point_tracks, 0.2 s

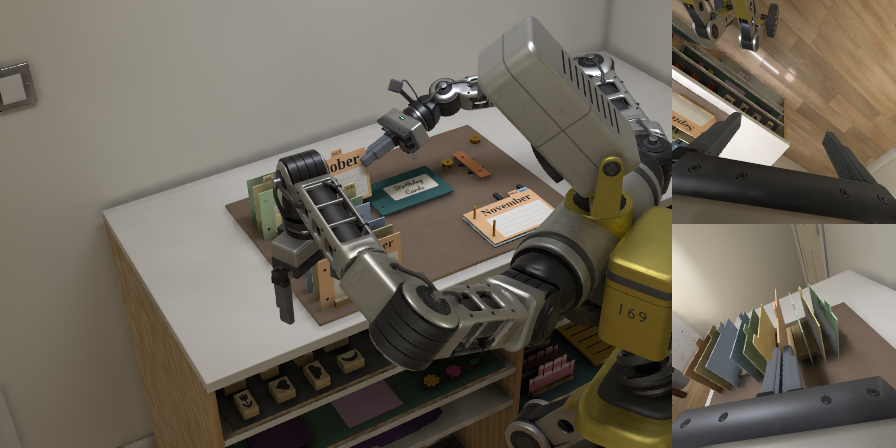R 60 -130 1930, -78 61 -14, -44 -37 82, 1. L -35 102 1439, 5 81 59, -60 50 -63, 110. Base. Camera 1172, -5 -81 -59
0: (411.1, 122.2, 1.947)
1: (367.4, 159.6, 1.921)
2: (362.5, 156.3, 1.938)
10: (306.2, 226.7, 1.368)
11: (284.0, 315.8, 1.398)
12: (337.8, 268.7, 1.479)
base: (0.000, 0.000, 0.000)

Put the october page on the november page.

0: (427.4, 114.7, 1.965)
1: (385.5, 152.1, 1.935)
2: (381.1, 150.4, 1.953)
10: (306.2, 226.7, 1.368)
11: (284.0, 315.8, 1.398)
12: (337.9, 268.6, 1.480)
